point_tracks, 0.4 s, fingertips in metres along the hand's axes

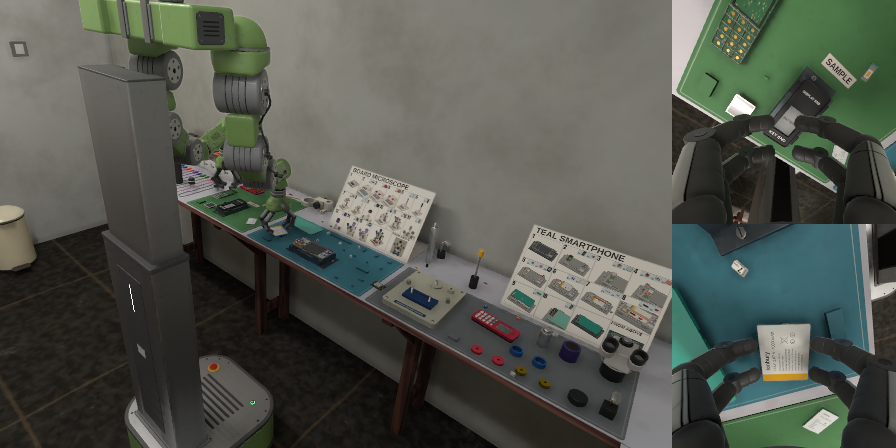R -235 21 1685, -7 89 45, -85 18 -50, 53, tips 18 -35 135, 18 35 135, -18 35 134, -18 -35 135. L -475 -159 1827, -7 89 45, 100 9 -2, 19, tips 19 17 131, 18 -17 131, -18 -17 131, -18 17 131. Base. Camera 807, 7 -89 -45
0: (277.2, 201.1, 1.632)
1: (285.1, 226.5, 1.704)
2: (268.6, 230.0, 1.667)
3 thumb: (0.018, -0.035, 0.135)
4 index: (0.018, 0.035, 0.135)
5 middle: (-0.018, 0.035, 0.134)
6 ring: (-0.018, -0.035, 0.135)
10: (225.7, 160.6, 1.774)
11: (231.3, 187.1, 1.827)
12: (222.6, 186.4, 1.828)
13 thumb: (0.019, 0.017, 0.131)
14 index: (0.018, -0.017, 0.131)
15 middle: (-0.018, -0.017, 0.131)
16 ring: (-0.018, 0.017, 0.131)
base: (0.000, 0.000, 0.000)

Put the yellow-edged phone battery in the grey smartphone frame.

0: (277.1, 203.3, 1.635)
1: (285.0, 228.6, 1.707)
2: (268.4, 232.0, 1.670)
3 thumb: (0.018, -0.034, 0.135)
6 ring: (-0.018, -0.035, 0.134)
10: (225.8, 160.6, 1.774)
11: (231.3, 187.2, 1.827)
12: (222.7, 186.4, 1.828)
15 middle: (-0.018, -0.016, 0.130)
16 ring: (-0.018, 0.016, 0.131)
